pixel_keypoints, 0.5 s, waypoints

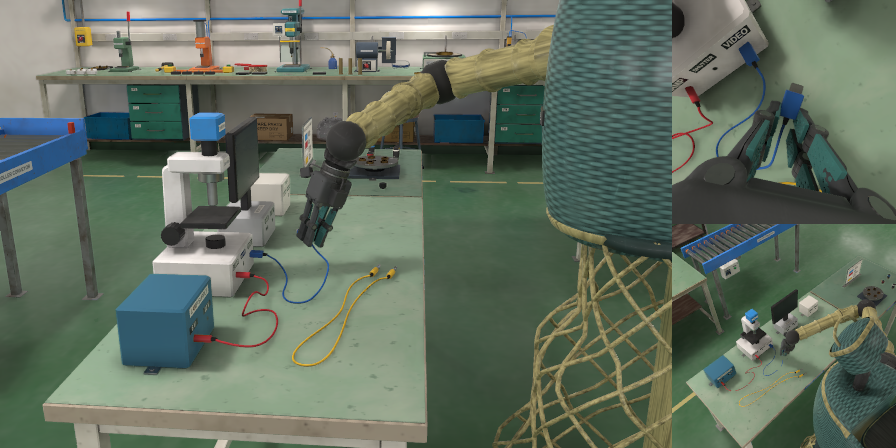R -55 26 1594, -33 89 30, 76 7 64, 19. Base. Camera 598, -1 -95 -31

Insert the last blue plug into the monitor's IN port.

R482416599471485604474481598 B500500500
